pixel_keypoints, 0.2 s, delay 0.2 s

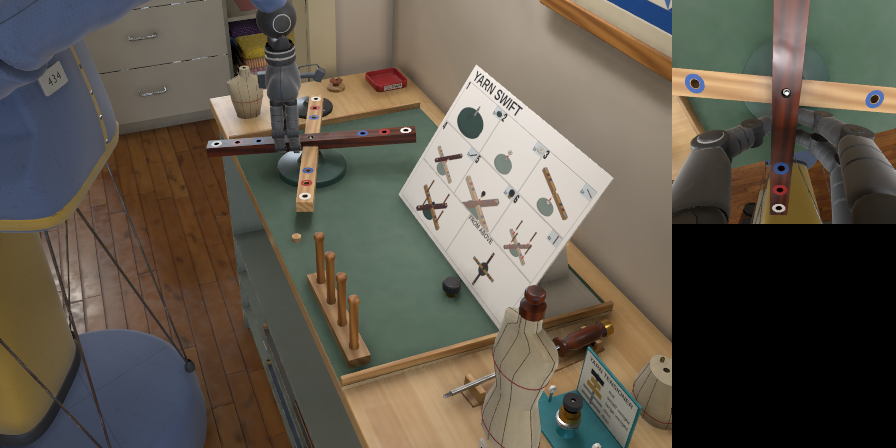R -98 -179 1541, 6 80 59, -1 59 -81, 26, tips 0 -25 176, 15 23 177, -15 24 177. Camera 862, -2 -80 -60

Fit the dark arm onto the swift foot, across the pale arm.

R447295499453367495452378503t500525490i500480493m500481493
